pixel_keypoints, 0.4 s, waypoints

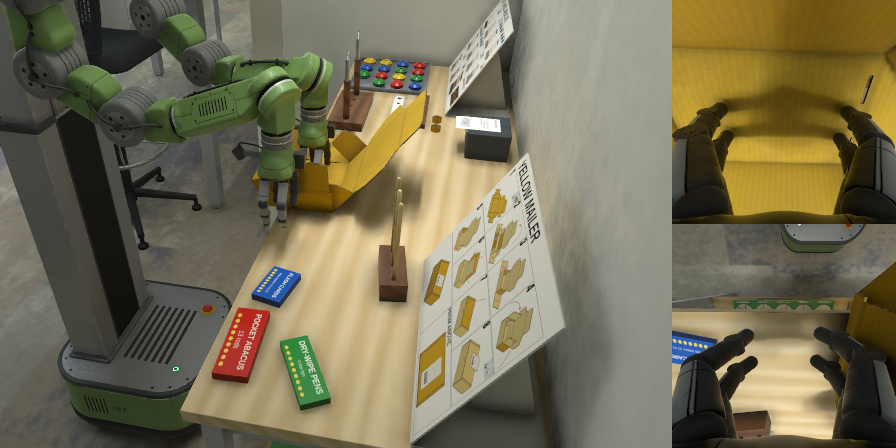R -115 -30 1192, -2 82 57, 16 -56 81, 66, tips 18 -41 147, 18 42 147, -18 40 147, -18 -41 147. L -52 -122 1414, 0 82 57, 17 -57 81, 125, tips 18 71 146, 18 -71 146, -18 -70 147, -18 70 147. Base. Camera 1583, 2 -82 -58

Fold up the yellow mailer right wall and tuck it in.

R458373538455465535465431537t500500500i500500500m500501500r500500500 L477367508482413504472454513t499488504i500511504m500500499r500498501 B500500500
